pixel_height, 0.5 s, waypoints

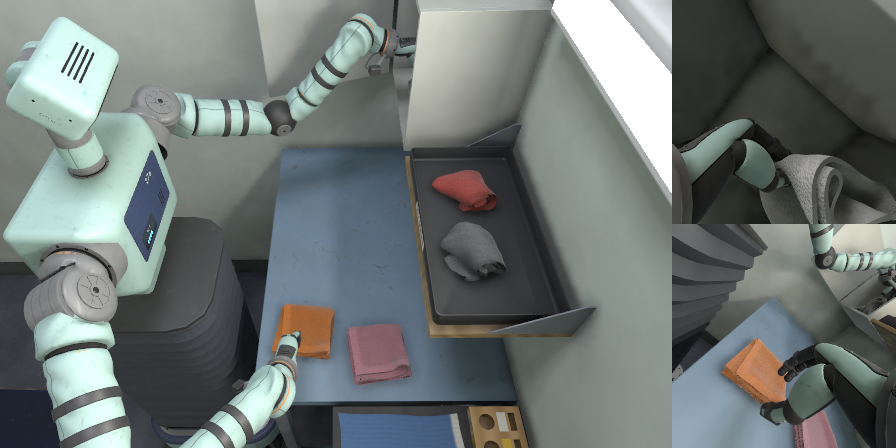R -125 970 413, 4 98 20, 19 -21 96, 40, tips 13 13 104, 17 65 105, 4 66 105. L 220 607 971, 57 82 2, -82 57 -3, 1, tips -1 -29 103, 18 -38 104, 3 -46 109. Base. Camera 1072, -2 77 63, 100 2 0

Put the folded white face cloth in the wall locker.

R290355102500500500499t500500500i500500500m500500500 L451085421500500501499t516471489i498514492m502517491
